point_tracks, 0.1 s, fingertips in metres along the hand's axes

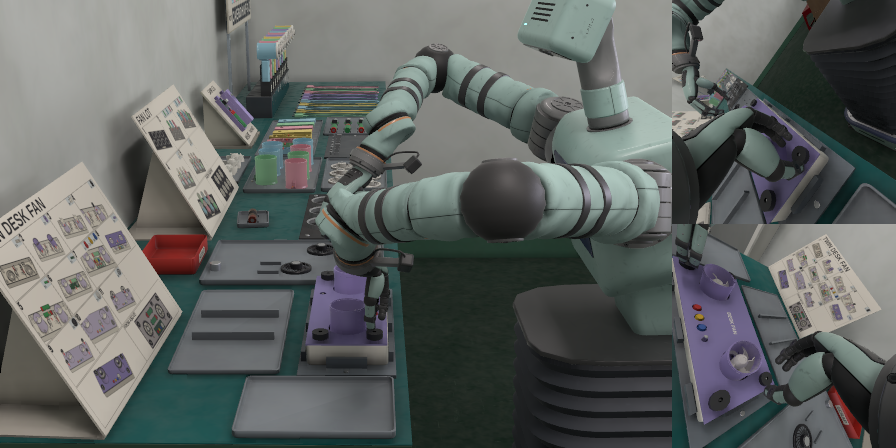R 15 19 1645, 2 95 30, -87 16 -46, 31, tips 13 17 104, 20 61 105, 5 61 105. L 56 138 1414, 1 96 29, -24 29 -93, 31, tips 13 -18 104, 20 -61 106, 5 -61 105. Base. Camera 618, -1 -96 -29
0: (342.9, 165.8, 1.609)
1: (356.8, 231.7, 1.657)
2: (331.0, 236.6, 1.633)
3 thumb: (0.013, 0.017, 0.104)
4 index: (0.020, 0.061, 0.105)
5 middle: (0.005, 0.061, 0.105)
10: (373.4, 239.3, 1.379)
11: (369.6, 323.7, 1.391)
12: (376.8, 310.6, 1.438)
13 thumb: (0.013, -0.018, 0.104)
14 index: (0.020, -0.061, 0.106)
15 middle: (0.005, -0.061, 0.105)
base: (0.000, 0.000, 0.000)

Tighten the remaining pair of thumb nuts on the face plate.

0: (336.2, 165.9, 1.611)
1: (347.5, 231.2, 1.663)
2: (326.7, 237.8, 1.628)
3 thumb: (0.012, 0.017, 0.104)
5 middle: (0.004, 0.061, 0.105)
10: (373.5, 247.0, 1.382)
11: (369.8, 331.2, 1.394)
12: (376.9, 318.0, 1.441)
14 index: (0.020, -0.061, 0.105)
